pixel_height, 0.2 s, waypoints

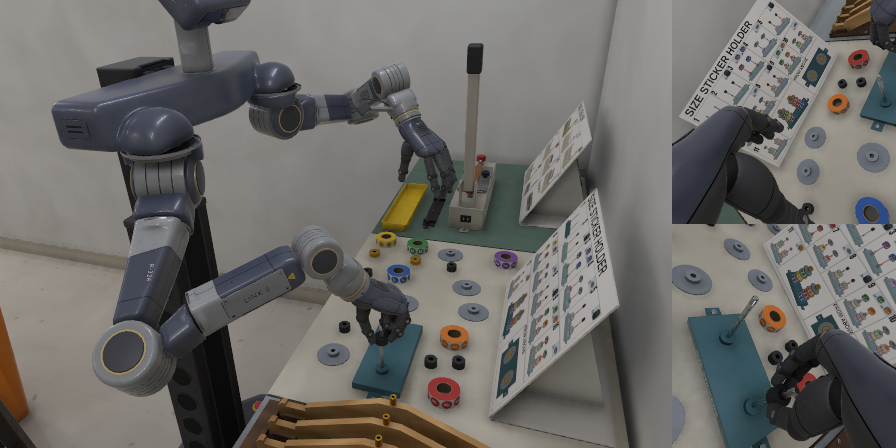R 51 599 744, 0 100 0, 94 0 34, 17, tips 15 29 124, 23 60 125, 6 61 125, -10 43 56, -22 41 51. L 161 439 1052, 0 100 0, -58 0 81, 96, tips 15 12 123, 21 -106 124, 4 -106 125, -13 -107 122, -28 -104 102. Base. Camera 697, -2 45 89, 100 5 0

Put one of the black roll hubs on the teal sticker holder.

R381346069500500500485t502517495i499492497m499492496r500500500l500500500 L419183259 B500500500
